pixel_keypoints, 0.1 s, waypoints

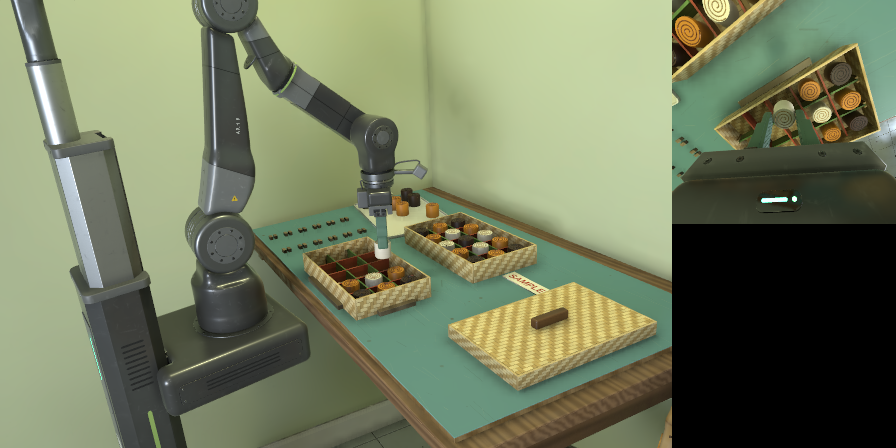R 98 32 1219, 9 93 34, -3 35 -94, 34. Base. Camera 554, -10 -93 -34

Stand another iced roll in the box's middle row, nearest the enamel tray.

R541441500545516498546528503 B500500500
